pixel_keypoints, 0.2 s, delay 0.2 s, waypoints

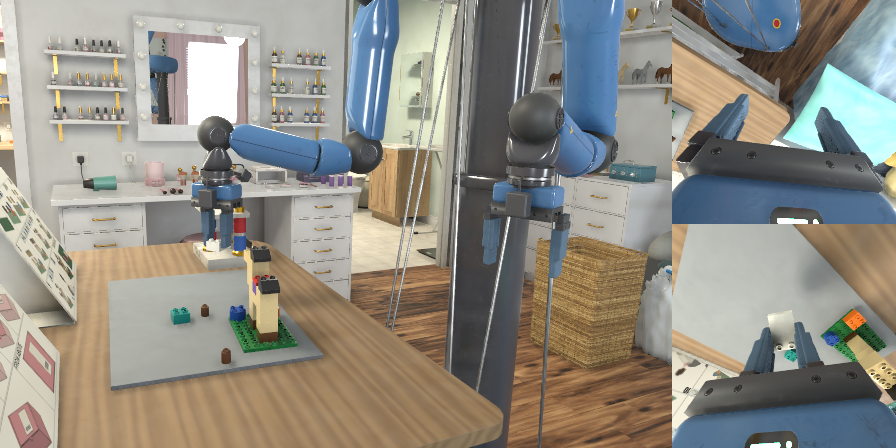R -252 35 1185, -3 98 21, 94 10 -33, 30. L 292 60 877, -3 98 20, 77 15 -62, 94. Base. Camera 424, 3 -98 -20

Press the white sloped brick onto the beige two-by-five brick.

R404417418399508411410508427 L690443500720567500649546500 B500499500
